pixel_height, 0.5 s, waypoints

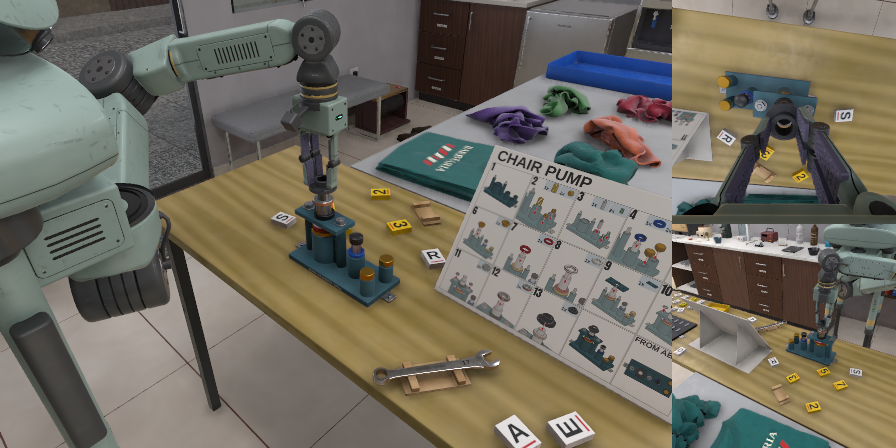R -35 399 785, 0 100 0, -78 0 62, 31. Base. Camera 598, -1 54 84, 100 2 0

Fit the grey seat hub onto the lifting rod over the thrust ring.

R322178191500500500491 B500500500
